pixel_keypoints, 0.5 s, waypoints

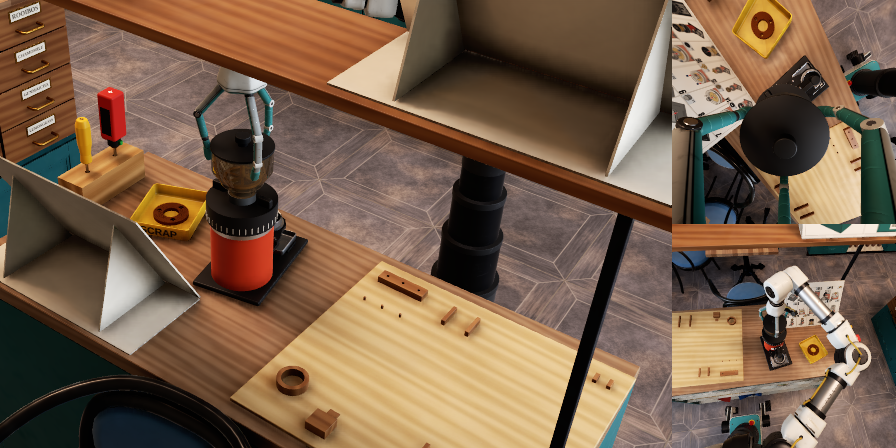R -169 -120 1654, -6 81 58, 99 10 -3, 104, tips 0 -58 199, 51 30 199, -51 30 199. Base. Camera 1991, 6 -81 -58

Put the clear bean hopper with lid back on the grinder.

R406314501370398501441408501t500498500i501501500m499500500 B500500500
